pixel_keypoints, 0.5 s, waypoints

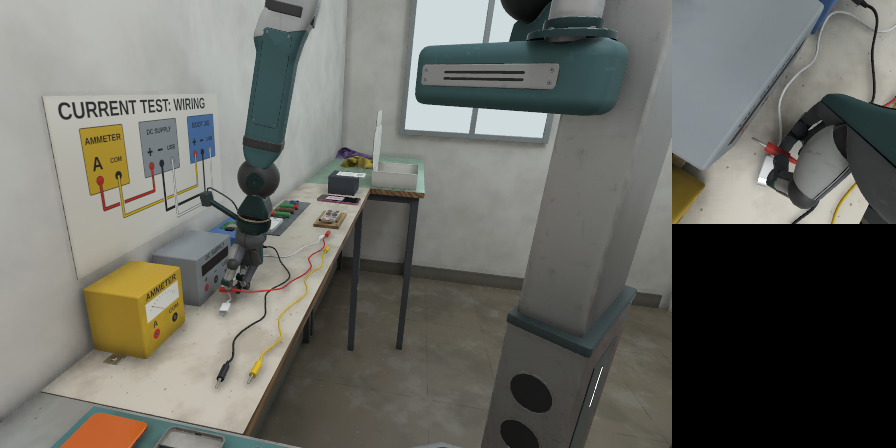R -206 137 764, -32 90 -29, 13 35 93, 0, tips 18 36 106, 19 55 108, 7 45 63. Base. Camera 412, 4 -94 -33

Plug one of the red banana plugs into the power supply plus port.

R412519505387600506390603506t501507497i501494496m500500501 B501500500
